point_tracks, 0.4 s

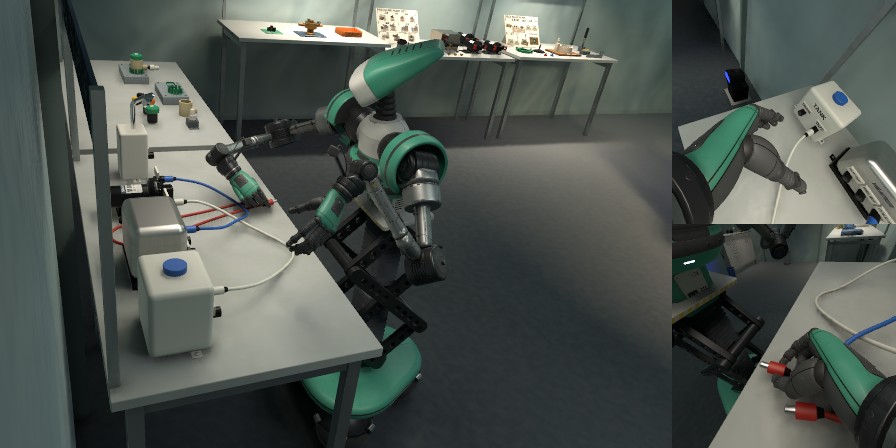R -232 -71 1958, 47 58 66, 47 47 -75, 7, tips 18 32 124, 16 63 125, 7 45 63, -10 42 56, -22 42 51. L -104 8 1420, -86 39 33, -4 -69 72, 96, tips 15 12 123, 21 -106 124, 4 -106 125, -13 -107 122, -28 -104 102. Base. Camera 918, 13 -87 -47
0: (244.3, 178.6, 1.878)
1: (263.4, 199.8, 1.968)
2: (266.5, 203.4, 1.948)
3: (0.018, 0.032, 0.124)
4: (0.016, 0.063, 0.125)
5: (0.007, 0.045, 0.063)
6: (-0.010, 0.042, 0.056)
7: (-0.022, 0.042, 0.051)
10: (334.5, 206.3, 1.380)
11: (291.9, 209.8, 1.461)
12: (291.1, 243.5, 1.378)
13: (0.015, 0.012, 0.123)
14: (0.021, -0.106, 0.124)
15: (0.004, -0.106, 0.125)
16: (-0.013, -0.107, 0.122)
17: (-0.028, -0.104, 0.102)
base: (0.000, 0.000, 0.000)

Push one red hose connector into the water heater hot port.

0: (244.7, 180.6, 1.883)
1: (264.3, 201.9, 1.970)
2: (266.6, 204.6, 1.955)
3: (0.020, 0.043, 0.121)
4: (0.017, 0.051, 0.122)
5: (0.007, 0.045, 0.062)
6: (-0.010, 0.043, 0.055)
10: (334.5, 206.5, 1.380)
11: (291.9, 209.9, 1.462)
12: (291.1, 243.7, 1.378)
